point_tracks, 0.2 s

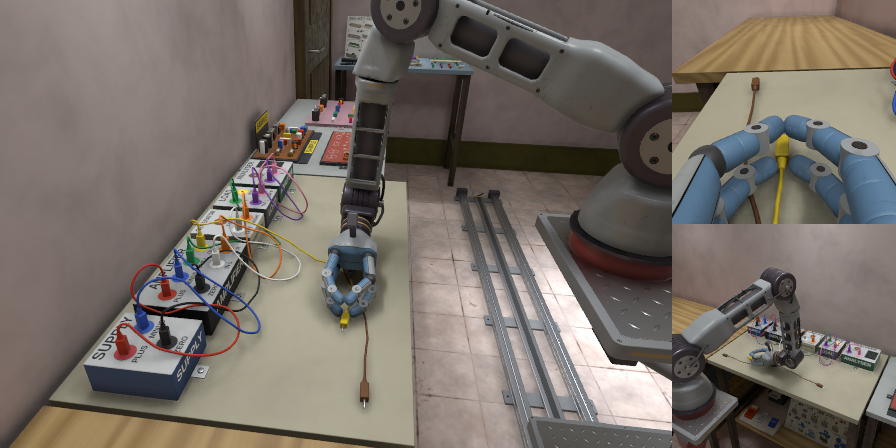R 16 135 751, -14 73 -67, -99 -8 11, 0, tips 18 -6 147, 18 7 147, -18 11 148, -18 -13 146. Base. Camera 514, 2 -87 -49
0: (352.3, 248.0, 0.831)
1: (350.4, 302.6, 0.749)
2: (338.8, 301.3, 0.752)
3: (0.018, -0.006, 0.147)
4: (0.018, 0.007, 0.147)
5: (-0.018, 0.011, 0.148)
6: (-0.018, -0.013, 0.146)
base: (0.000, 0.000, 0.000)

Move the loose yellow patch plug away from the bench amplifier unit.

0: (353.3, 245.7, 0.828)
1: (351.7, 300.3, 0.747)
2: (340.0, 299.1, 0.749)
3: (0.018, 0.000, 0.146)
4: (0.018, 0.001, 0.146)
5: (-0.018, 0.005, 0.146)
6: (-0.018, -0.014, 0.146)
